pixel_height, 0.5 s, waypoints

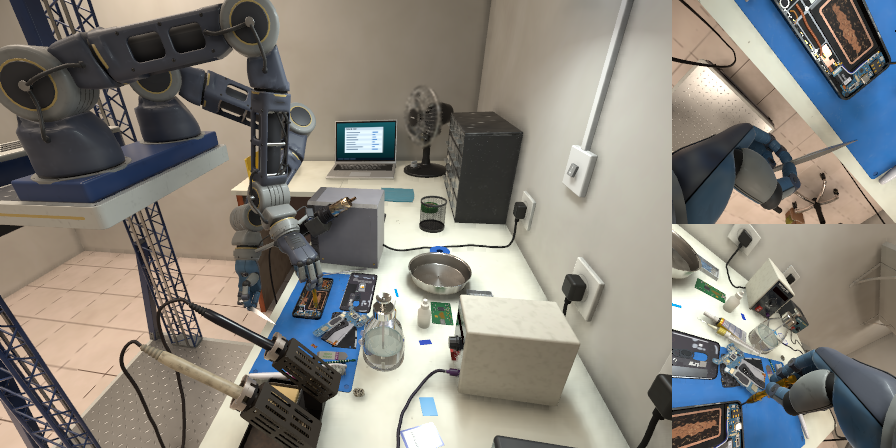R -76 422 558, 11 98 -16, 54 -19 -82, 0, tips 20 36 102, 20 49 106, 4 40 103, -9 32 50. L -234 492 572, -4 31 -95, 3 -95 -32, 0, tips 15 -31 90, 17 -42 92, 5 -37 57, -8 -35 51. Camera 516, -3 45 89, 100 6 0

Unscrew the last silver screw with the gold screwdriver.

R313283093500588501500t496504498i498493497m500500500r500500500 L246308024t501497498i500504498m500500501r500500500
